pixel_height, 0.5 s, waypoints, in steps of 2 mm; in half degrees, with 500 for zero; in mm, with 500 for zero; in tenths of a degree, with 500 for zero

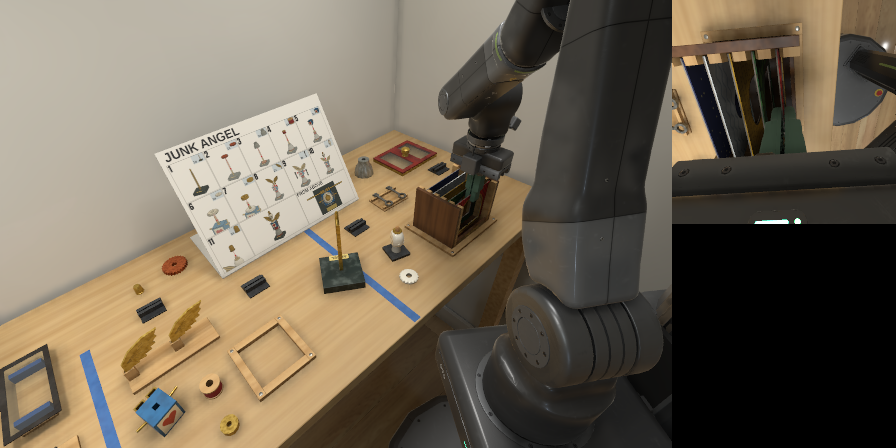R 272 490 643, 0 100 0, 65 0 -76, 2. Base. Camera 1454, -5 65 76, 100 7 0

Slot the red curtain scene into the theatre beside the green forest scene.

R471194482500500500508 B500500500
